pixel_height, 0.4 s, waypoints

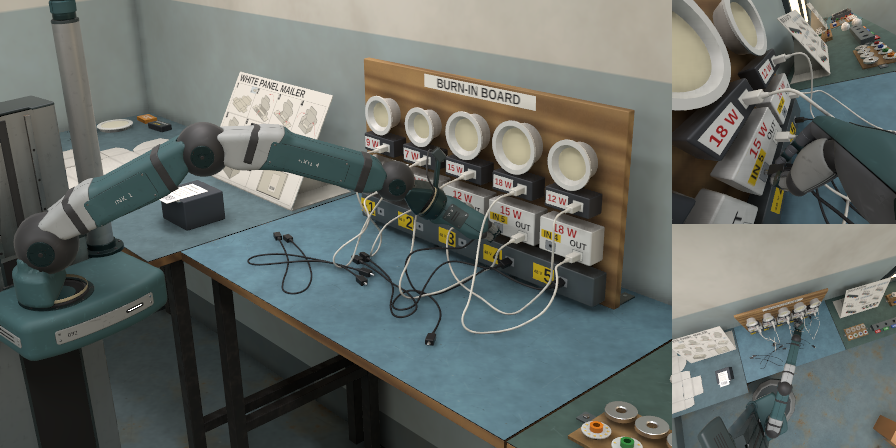R 272 688 1629, 56 51 66, 60 30 -74, 3, tips 11 33 125, 16 57 126, 7 45 62. Base. Camera 802, -2 38 93, 100 5 0

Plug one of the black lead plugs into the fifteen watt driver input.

R489226113500499500497t507524491i505475489m500500500 B500500499
